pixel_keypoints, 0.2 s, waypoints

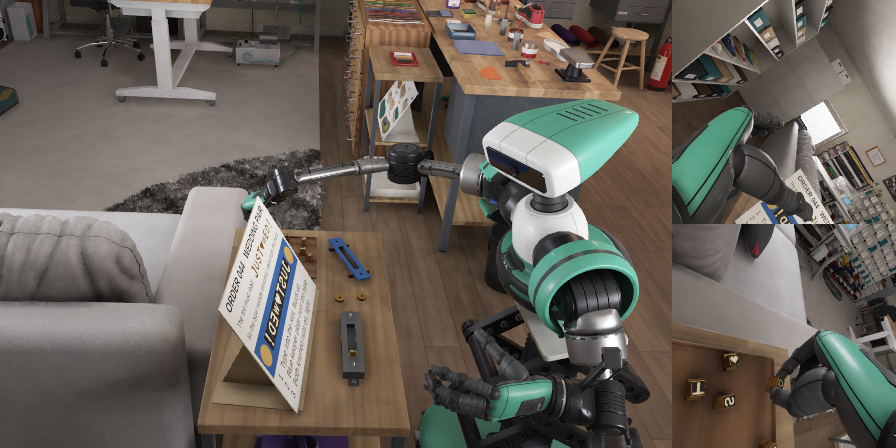R -221 10 1774, 4 73 68, -88 -29 36, 3, tips 15 34 124, 16 59 126, 7 44 69, -10 41 61, -21 40 56. L 182 192 927, -70 -50 50, 70 -36 62, 96, tips 15 12 123, 21 -106 124, 4 -106 125, -13 -107 122, -28 -104 102. Base. Camera 1029, 6 -84 -54

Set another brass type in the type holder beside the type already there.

R417449494425499495420496493t501505499i500496498m500500500r500500500l500500500 L690771500
